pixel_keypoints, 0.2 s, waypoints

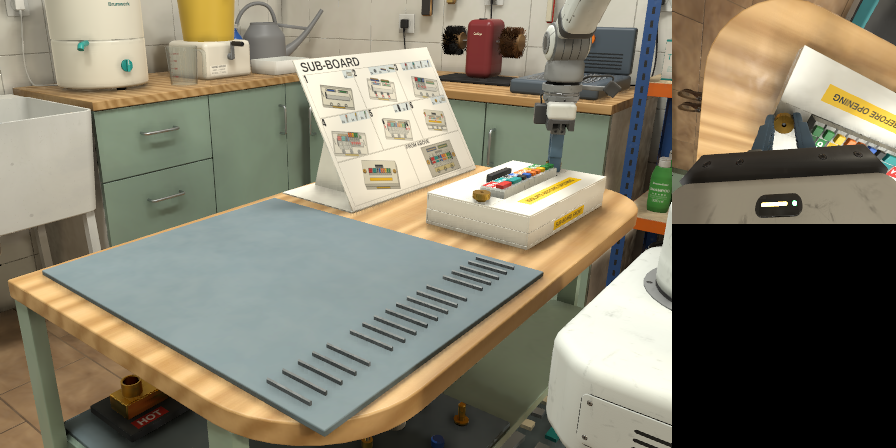R 418 -116 1215, 1 94 33, -24 32 -91, 26. Base. Camera 373, -1 -94 -34

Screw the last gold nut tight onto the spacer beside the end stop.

R721315501715406491714410511 B500500500
